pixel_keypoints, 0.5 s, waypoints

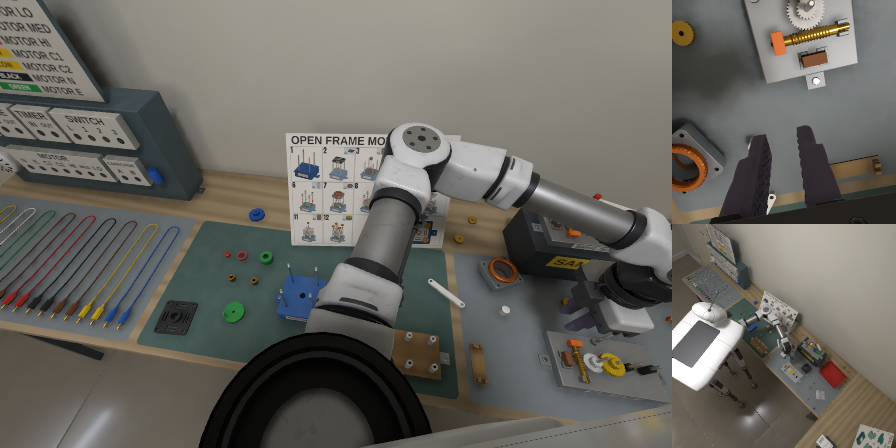R 447 178 533, 1 62 79, -15 78 -61, 22. Base. Head -9 52. Camera 664, 0 -61 -79

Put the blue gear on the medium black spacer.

R659505567631544558635574554 E500500
